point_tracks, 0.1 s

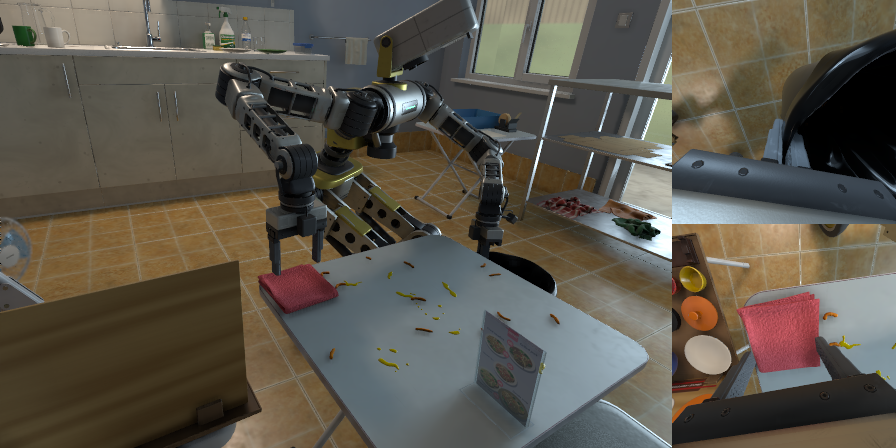R -79 77 822, -4 91 42, 80 -22 55, 84. L 429 115 1196, -3 95 30, 9 30 -95, 6. Base. Camera 1012, 4 -91 -41
0: (296.0, 206.1, 0.773)
1: (273.3, 268.0, 0.794)
2: (317.3, 254.1, 0.851)
10: (486.1, 223.3, 1.160)
11: (482.1, 263.7, 1.184)
12: (478.4, 260.3, 1.209)
base: (0.000, 0.000, 0.000)

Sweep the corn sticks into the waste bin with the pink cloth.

0: (296.5, 216.6, 0.779)
1: (273.8, 277.5, 0.801)
2: (317.8, 263.4, 0.857)
10: (486.0, 222.8, 1.161)
11: (481.9, 263.1, 1.186)
12: (478.9, 260.4, 1.205)
